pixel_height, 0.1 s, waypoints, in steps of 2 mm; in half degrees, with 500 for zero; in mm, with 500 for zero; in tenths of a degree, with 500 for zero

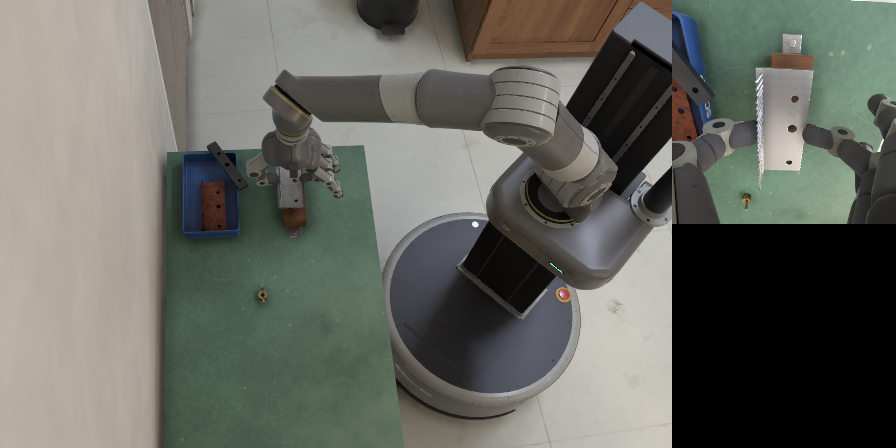R 16 1290 756, 1 100 1, 100 -1 9, 41, tips 0 -35 159, 30 95 176, 0 29 161, -30 96 176. Base. Camera 2207, 8 89 45, 100 -8 0

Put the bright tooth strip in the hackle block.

R289181457500500500486t500513495i500501500m500480490r500500500 B500500501
